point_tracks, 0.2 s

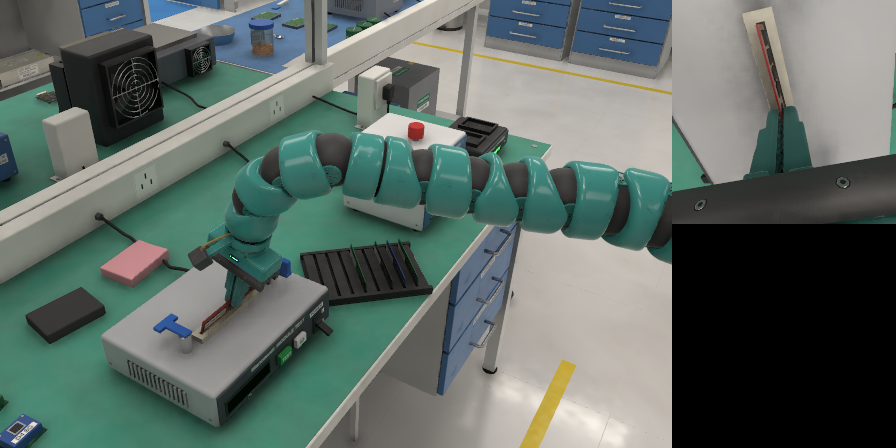R -163 117 1068, -24 72 65, -81 -52 28, 3. Camera 797, 1 -84 -55
0: (244.9, 243.0, 0.990)
1: (238.9, 299.4, 1.064)
2: (228.2, 291.7, 1.071)

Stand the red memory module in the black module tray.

0: (247.3, 231.0, 0.975)
1: (240.4, 288.6, 1.049)
2: (230.8, 281.7, 1.055)
